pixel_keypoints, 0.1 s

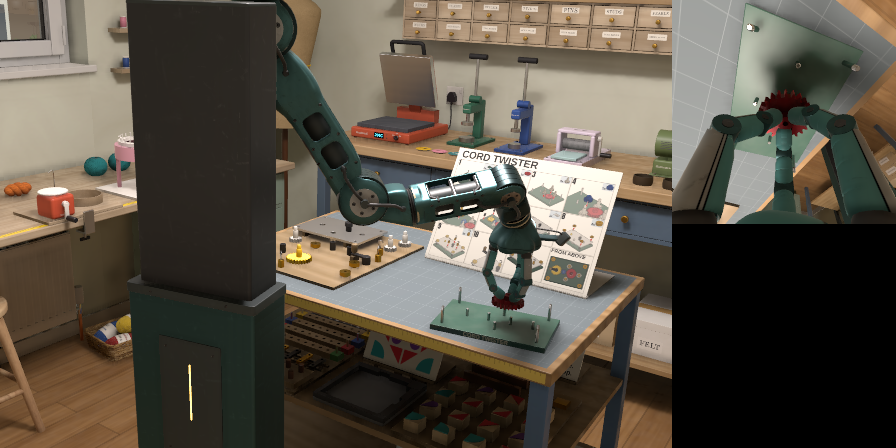R 347 137 1534, -3 96 29, -61 21 -76, 11, tips 0 -11 151, 12 7 152, -14 8 152. Base. Camera 651, 2 -96 -29

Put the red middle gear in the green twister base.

R679529500677611497672616503t499513493i479493488m522488486 B500500500
